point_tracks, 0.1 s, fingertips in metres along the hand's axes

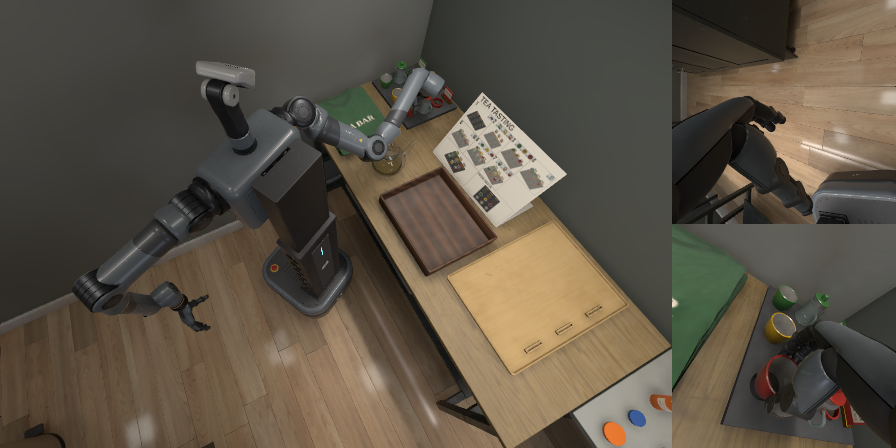R 340 -532 1405, 6 43 90, -20 -88 43, 51, tips 17 12 123, 27 80 124, 6 79 124, -14 43 57. L -551 365 1306, 46 6 89, 12 -99 1, 96, tips 17 13 122, 29 -106 123, 6 -107 125, -18 -107 121. Base. Camera 2000, -4 -41 -91
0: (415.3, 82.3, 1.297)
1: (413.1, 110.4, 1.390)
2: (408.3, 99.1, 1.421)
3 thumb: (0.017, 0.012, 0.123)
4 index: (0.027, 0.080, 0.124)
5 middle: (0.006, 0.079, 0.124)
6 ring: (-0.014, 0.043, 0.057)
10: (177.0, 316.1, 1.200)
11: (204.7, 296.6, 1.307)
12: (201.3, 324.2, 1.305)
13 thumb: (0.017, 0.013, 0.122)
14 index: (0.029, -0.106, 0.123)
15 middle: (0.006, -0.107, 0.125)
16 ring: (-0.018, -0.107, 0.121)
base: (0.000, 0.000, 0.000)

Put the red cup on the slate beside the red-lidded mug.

0: (415.2, 83.1, 1.300)
1: (412.5, 109.8, 1.396)
2: (408.8, 100.9, 1.420)
3 thumb: (0.018, 0.028, 0.121)
4 index: (0.026, 0.072, 0.124)
5 middle: (0.006, 0.071, 0.122)
6 ring: (-0.013, 0.043, 0.056)
10: (177.0, 316.2, 1.200)
11: (204.7, 296.6, 1.307)
12: (201.3, 324.3, 1.305)
